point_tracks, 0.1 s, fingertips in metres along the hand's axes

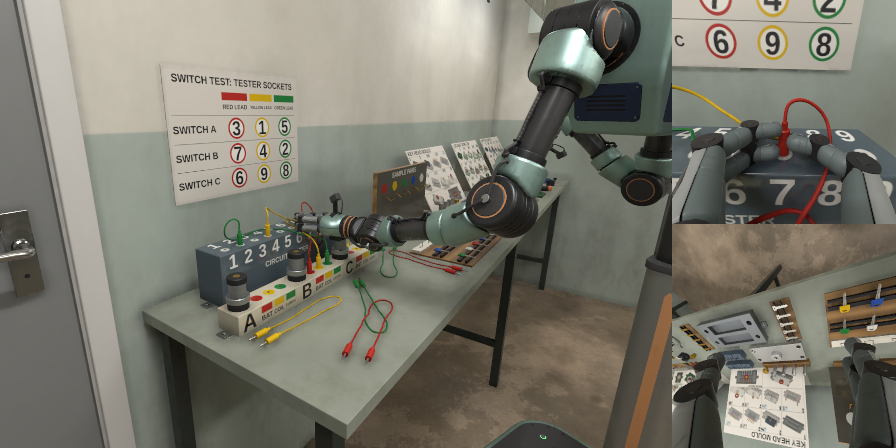R 654 -173 1331, -12 74 66, -78 34 -52, 126, tips 0 -75 146, 12 74 147, -12 74 147. L -95 -18 1066, -81 -17 57, 59 -19 78, 5, tips 0 11 130, 12 -10 133, -12 -11 129. Base. Camera 420, 1 -96 -28
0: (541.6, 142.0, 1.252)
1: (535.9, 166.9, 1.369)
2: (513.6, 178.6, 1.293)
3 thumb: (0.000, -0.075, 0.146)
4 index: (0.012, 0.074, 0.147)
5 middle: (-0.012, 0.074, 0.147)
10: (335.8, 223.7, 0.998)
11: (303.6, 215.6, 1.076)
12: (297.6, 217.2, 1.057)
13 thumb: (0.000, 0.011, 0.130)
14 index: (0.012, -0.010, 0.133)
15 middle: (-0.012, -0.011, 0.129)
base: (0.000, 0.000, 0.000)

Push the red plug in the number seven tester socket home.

0: (540.0, 142.0, 1.254)
1: (534.5, 166.9, 1.371)
2: (512.3, 178.7, 1.295)
10: (335.8, 224.6, 1.000)
11: (303.0, 216.9, 1.076)
12: (298.2, 218.5, 1.060)
13 thumb: (0.000, -0.004, 0.119)
14 index: (0.012, 0.008, 0.122)
15 middle: (-0.012, 0.000, 0.123)
